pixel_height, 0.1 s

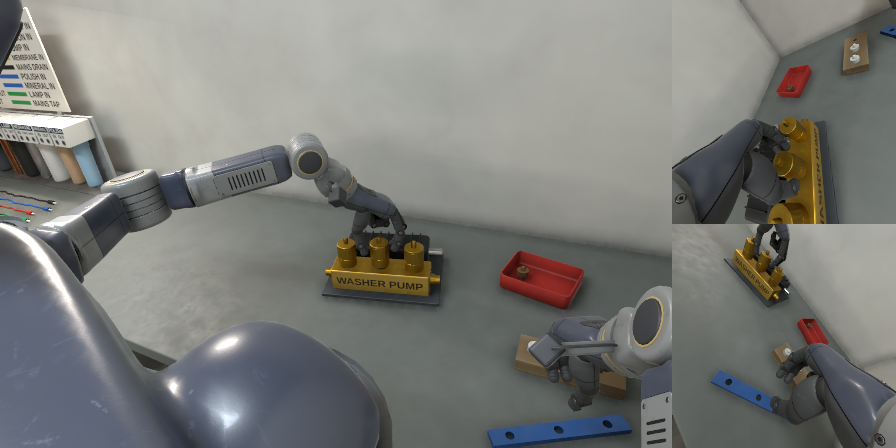R 248 498 374, 0 100 0, 0 0 100, 27, tips 15 26 124, 24 68 126, 6 68 125, -10 40 67, -21 39 60. L 33 485 714, -1 100 0, -98 -1 -22, 43, tips 15 -17 125, 23 -76 126, 6 -76 126, -10 -40 64, -22 -40 58. Base. Camera 594, -6 51 86, 99 11 0

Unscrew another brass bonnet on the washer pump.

R567386096500500500499t500500500i500500500m500500500r500500500l501500500 L378245109500541499498t500498500i500502500m500502500r500500501l500501501 B500500500
